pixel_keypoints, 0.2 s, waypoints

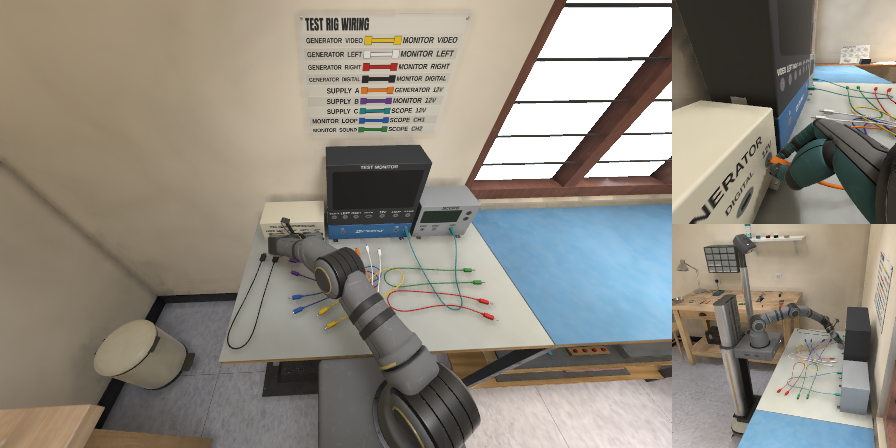R -79 46 901, -1 -3 100, 100 -1 1, 0, tips 13 32 103, 13 50 106, 6 38 52. Base. Head -3 45. Camera 718, 0 -71 -71

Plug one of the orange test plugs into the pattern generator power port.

R477520501477515501482515501t501510496i503484494m500500500 B500500500 E499500
